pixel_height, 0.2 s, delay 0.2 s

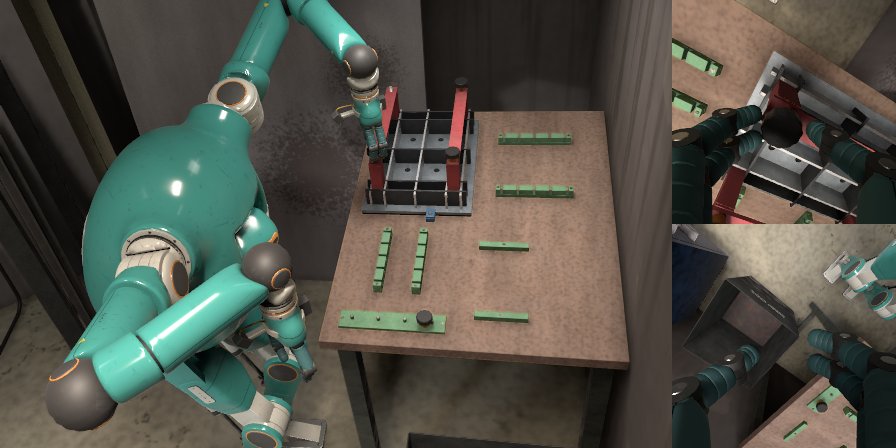R -211 1008 722, 0 100 0, -53 0 85, 39, tips 0 -29 146, 12 27 147, -12 27 147. L -71 1093 1364, 1 100 0, -27 0 96, 36, tips 0 27 145, 12 -26 146, -12 -26 147. Base. Camera 1267, -10 69 71, 99 14 0

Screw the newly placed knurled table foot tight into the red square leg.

R296361259500500500501t500500500i500500500m500500500 L372147174500498500491t500495500i500505500m500505500 B500500500
